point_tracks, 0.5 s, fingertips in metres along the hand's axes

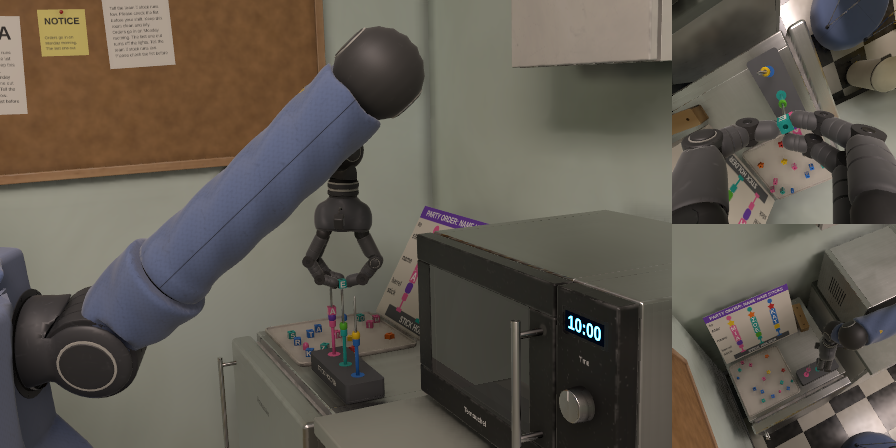R 13 119 1544, 0 98 20, -99 -4 17, 7, tips 0 -17 158, 15 16 160, -15 9 159. Base. Camera 597, -5 -98 -18
0: (342.0, 223.9, 1.520)
1: (348.4, 284.4, 1.542)
2: (335.0, 283.8, 1.547)
3 thumb: (0.000, -0.017, 0.158)
4 index: (0.015, 0.016, 0.160)
5 middle: (-0.015, 0.009, 0.159)
base: (0.000, 0.000, 0.000)

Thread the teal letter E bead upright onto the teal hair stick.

0: (341.9, 226.5, 1.521)
1: (347.7, 286.9, 1.543)
2: (335.7, 286.3, 1.547)
3 thumb: (0.000, -0.015, 0.157)
4 index: (0.015, 0.014, 0.159)
5 middle: (-0.015, 0.010, 0.159)
